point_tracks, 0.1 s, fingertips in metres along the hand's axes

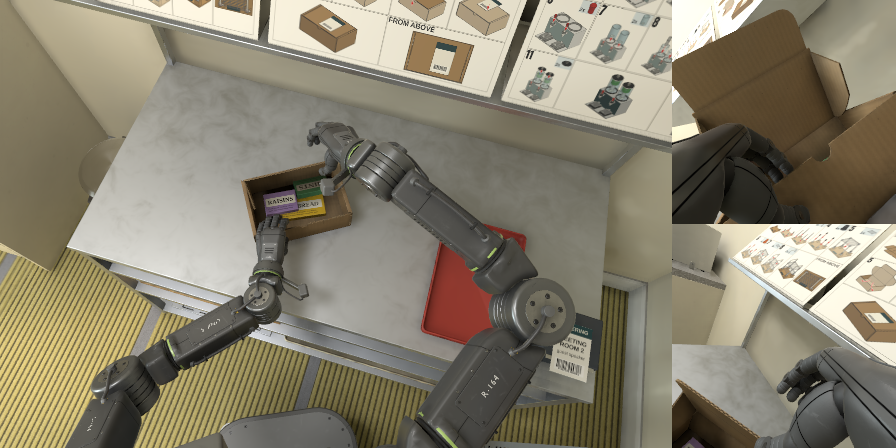R -32 -125 887, -36 23 90, -32 -94 12, 44, tips 13 11 105, 18 67 106, 3 68 105, -11 68 102, -23 70 92. L -118 16 1123, 12 -30 95, 4 95 30, 31, tips 13 -18 105, 18 -61 106, 3 -61 105, -11 -61 102, -24 -63 92. Base. Camera 1829, 2 -39 -92
0: (341.9, 128.0, 0.779)
1: (322.8, 171.0, 0.884)
2: (312.0, 138.8, 0.891)
3 thumb: (0.013, 0.011, 0.105)
4 index: (0.018, 0.067, 0.106)
5 middle: (0.003, 0.068, 0.105)
6 ring: (-0.011, 0.068, 0.102)
7 little: (-0.023, 0.070, 0.092)
10: (271.2, 248.0, 1.009)
11: (284.9, 240.2, 1.130)
12: (283.3, 219.4, 1.115)
13 thumb: (0.013, -0.018, 0.105)
14 index: (0.018, -0.061, 0.106)
15 middle: (0.003, -0.061, 0.105)
16 ring: (-0.011, -0.061, 0.102)
17 little: (-0.024, -0.063, 0.092)
base: (0.000, 0.000, 0.000)

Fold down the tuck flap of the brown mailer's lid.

0: (341.9, 127.9, 0.779)
1: (322.8, 170.9, 0.884)
2: (312.0, 138.7, 0.891)
7 little: (-0.023, 0.070, 0.091)
10: (271.3, 247.9, 1.009)
11: (284.9, 239.4, 1.130)
12: (283.4, 219.9, 1.116)
13 thumb: (0.013, -0.021, 0.105)
14 index: (0.018, -0.057, 0.106)
15 middle: (0.003, -0.058, 0.105)
16 ring: (-0.011, -0.059, 0.102)
17 little: (-0.023, -0.061, 0.092)
